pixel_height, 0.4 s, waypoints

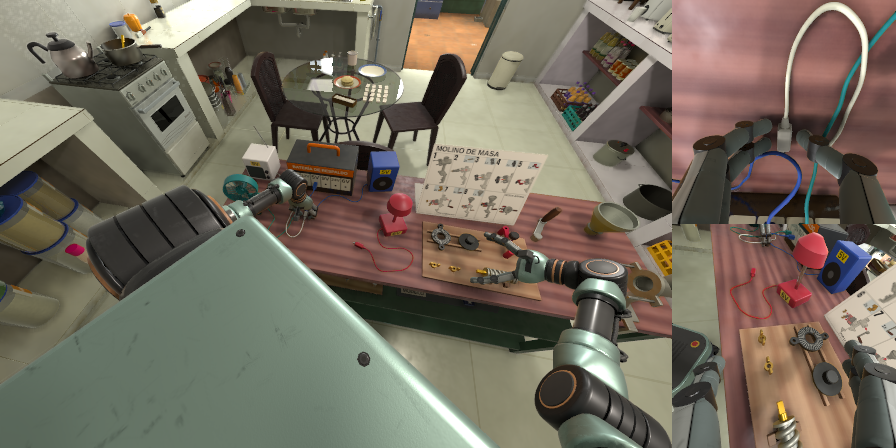R 449 626 292, -56 64 52, 45 -30 84, 126, tips 0 -75 146, 12 74 147, -12 74 147. L -128 752 552, 4 98 20, -98 0 19, 26, tips 0 22 145, 12 -21 146, -12 -21 147. Base. Camera 772, 0 83 55, 100 0 0

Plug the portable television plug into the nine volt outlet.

R482257146500500500500 L305213019500500500491t500495500i500505500m500505500 B500500500
